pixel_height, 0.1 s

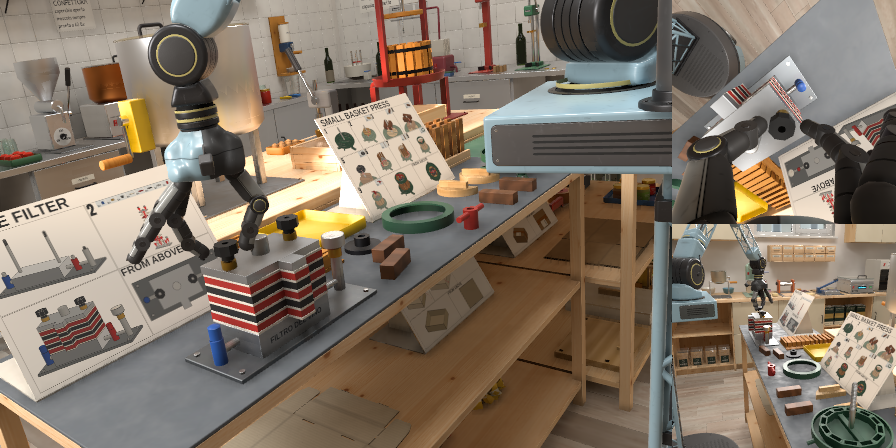R -212 280 867, 0 100 1, -98 0 -18, 44, tips 0 -35 176, 30 125 157, 0 33 178, -30 125 157. Base. Camera 472, -4 30 95, 99 13 0

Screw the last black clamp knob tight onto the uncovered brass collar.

R222240193499447500501t500500500i500500501m500500500r500500501 B500500500
